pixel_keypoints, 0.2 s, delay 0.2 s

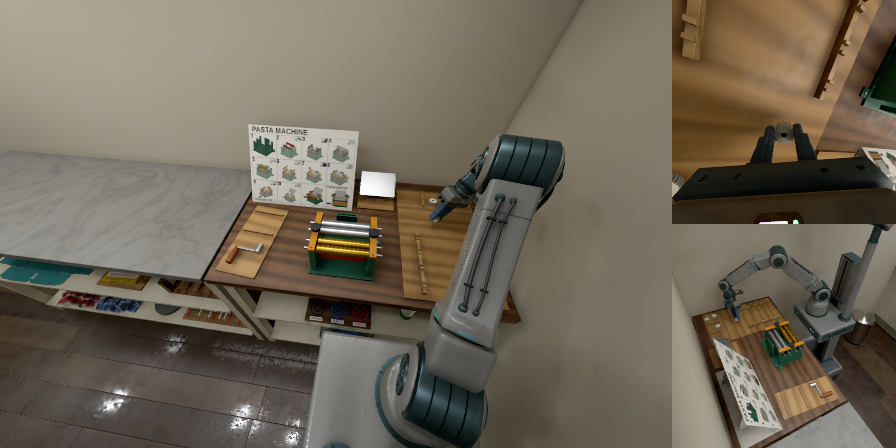R 366 -27 818, -37 63 68, -89 -3 -46, 27. Base. Camera 658, 0 -66 -75

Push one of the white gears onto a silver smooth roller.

R622460473591492454588490465 B500500500
